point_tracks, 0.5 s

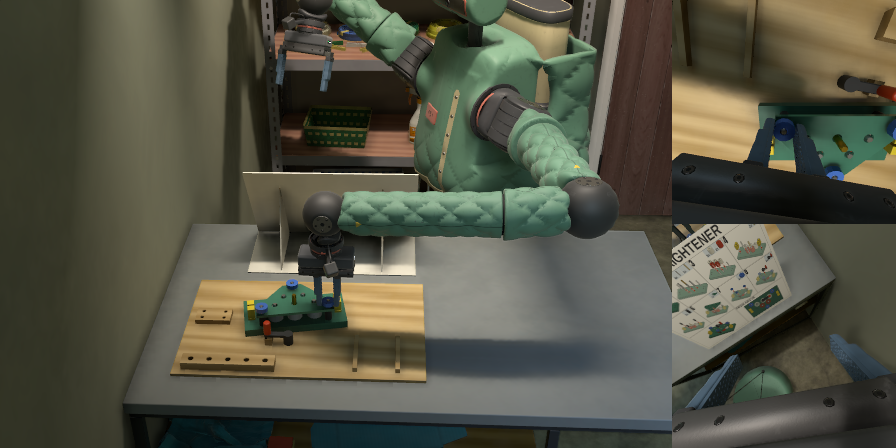R -85 -346 2092, -16 98 14, -91 -20 35, 110. L -16 156 1765, 2 85 53, -99 -4 10, 25. Base. Camera 1140, -2 -85 -53
0: (308.1, 32.8, 2.074)
1: (324.6, 86.0, 2.069)
2: (277.0, 78.3, 2.115)
10: (325.4, 250.1, 1.701)
11: (316.4, 297.6, 1.767)
12: (337.7, 298.6, 1.762)
base: (0.000, 0.000, 0.000)

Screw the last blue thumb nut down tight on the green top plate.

0: (308.0, 32.8, 2.074)
1: (324.5, 85.9, 2.069)
2: (276.9, 78.3, 2.115)
10: (325.4, 250.0, 1.701)
11: (323.8, 292.5, 1.781)
12: (330.2, 303.9, 1.748)
